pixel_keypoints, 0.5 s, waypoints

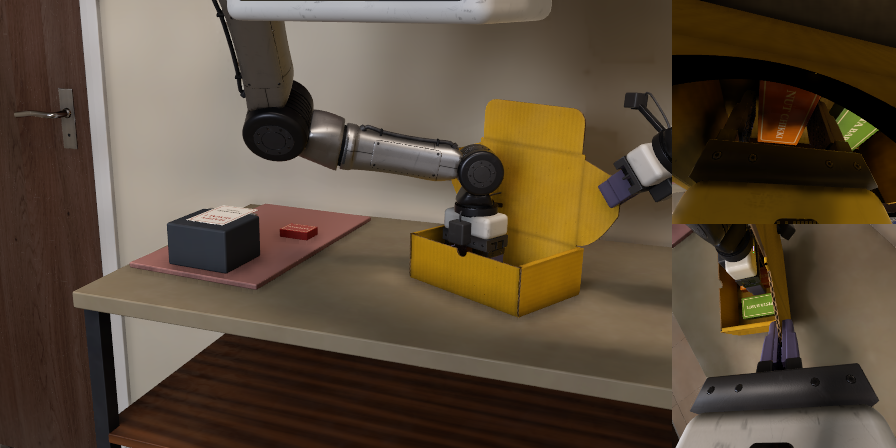R 411 -47 1173, -50 46 74, 77 -16 62, 2. L 227 79 1313, 0 96 27, 63 21 -75, 64. Base. Camera 451, 0 -96 -27

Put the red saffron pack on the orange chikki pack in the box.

R840388500771453501778450499 L639397485 B500500500
